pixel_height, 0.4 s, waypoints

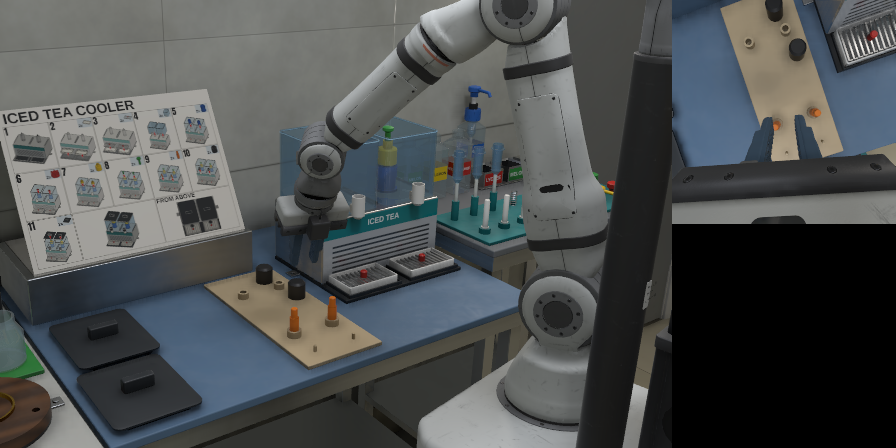R -43 538 1274, -14 93 35, 93 0 36, 24. Camera 691, 1 35 94, 100 -2 0

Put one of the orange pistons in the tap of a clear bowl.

R293290096501501501500
